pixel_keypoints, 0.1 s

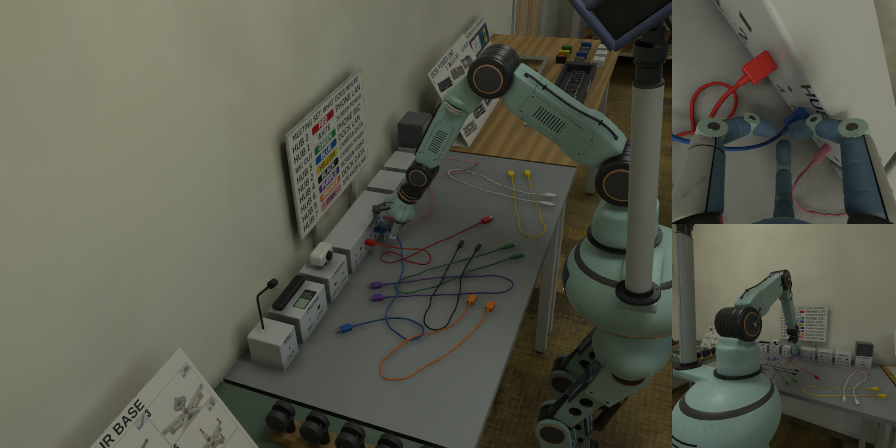R 143 21 2000, -34 64 69, 2 -73 68, 16, tips 0 -17 132, 12 7 131, -15 8 132. Base. Camera 1977, -9 -83 -55

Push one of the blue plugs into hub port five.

R566466497549516494549496499t500497500i513507503m497502500
